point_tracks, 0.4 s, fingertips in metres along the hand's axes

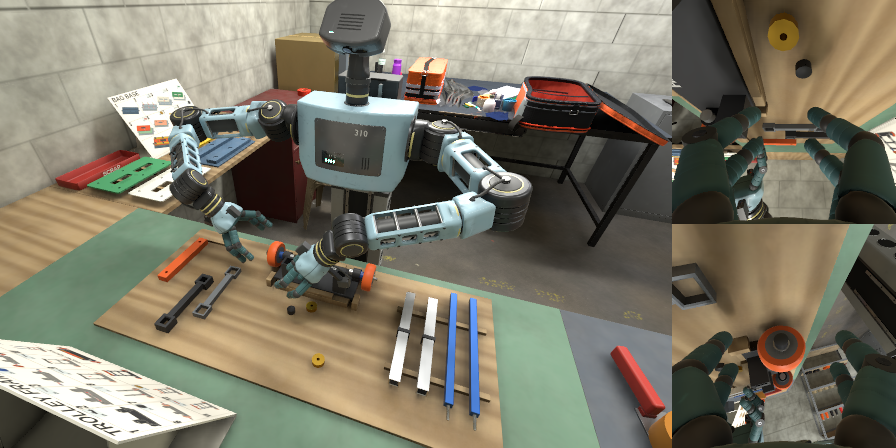R -224 47 893, 62 63 47, 30 -74 60, 99, tips 19 -58 131, 19 58 131, -19 58 131, -19 -58 131. L -107 133 763, -61 50 62, -33 55 -77, 44, tips 19 30 131, 19 -30 131, -19 -30 131, -19 30 131. Base. Camera 652, 3 -81 -58
0: (220.4, 211.8, 0.837)
1: (244.2, 257.0, 0.857)
2: (263.6, 223.9, 0.929)
3 thumb: (0.019, -0.058, 0.131)
4 index: (0.019, 0.058, 0.131)
5 middle: (-0.019, 0.058, 0.131)
6 ring: (-0.019, -0.058, 0.131)
10: (319.1, 257.0, 0.689)
11: (284.0, 288.4, 0.739)
12: (295.6, 270.0, 0.788)
13 thumb: (0.019, 0.030, 0.131)
14 index: (0.019, -0.030, 0.131)
15 middle: (-0.019, -0.030, 0.131)
16 ring: (-0.019, 0.030, 0.131)
base: (0.000, 0.000, 0.000)

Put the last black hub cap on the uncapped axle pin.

0: (220.4, 211.9, 0.837)
1: (244.3, 257.1, 0.857)
2: (263.6, 223.8, 0.929)
5 middle: (-0.019, 0.058, 0.132)
10: (316.2, 274.4, 0.690)
11: (280.9, 304.7, 0.739)
12: (292.6, 285.4, 0.788)
14 index: (0.019, -0.030, 0.132)
15 middle: (-0.019, -0.030, 0.132)
16 ring: (-0.019, 0.030, 0.132)
